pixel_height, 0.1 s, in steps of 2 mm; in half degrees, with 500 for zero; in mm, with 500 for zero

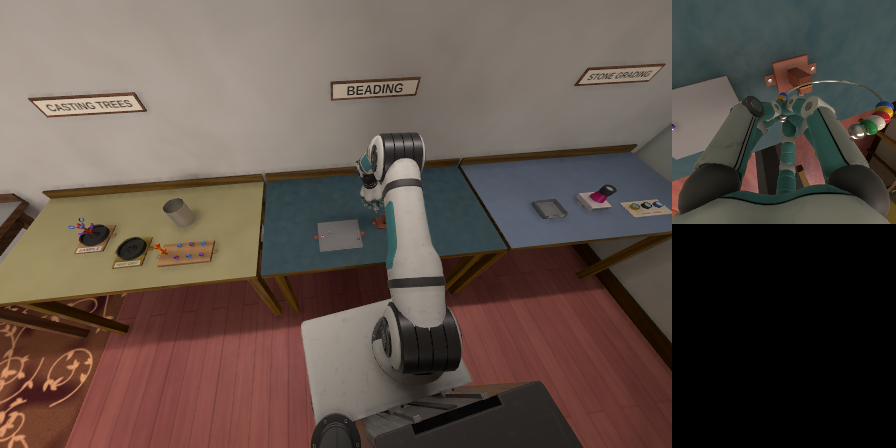R 188 858 720, 29 96 4, 52 -12 -84, 8, tips 0 -11 146, 8 -6 145, 9 7 146, -1 13 144, -13 -6 147. Camera 1799, 0 81 58, 100 0 0

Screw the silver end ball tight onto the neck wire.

R375204471500500500492t500501499i501503499m499500500r497498500l503501499
